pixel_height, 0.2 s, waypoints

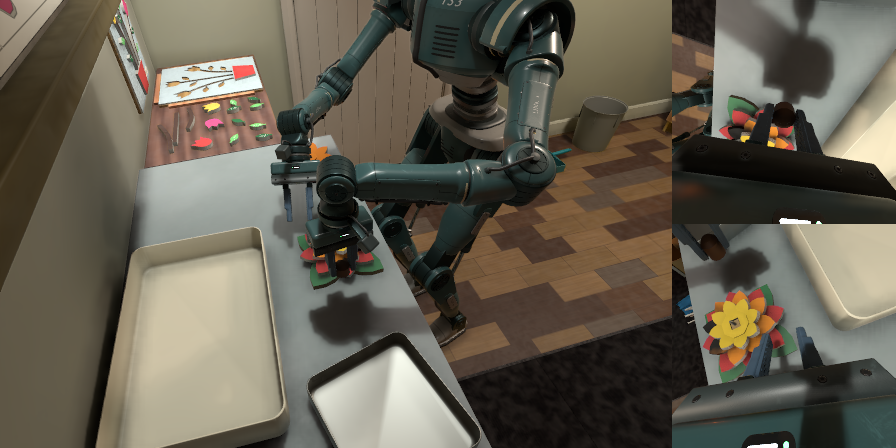R -111 619 702, 3 75 -66, -100 0 -5, 34. L -17 602 532, 1 100 1, -93 1 -36, 29. Base. Camera 702, -3 68 73, 100 5 0

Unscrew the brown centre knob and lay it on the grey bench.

R312212092506489501540 L343285069499502500497 B500500500
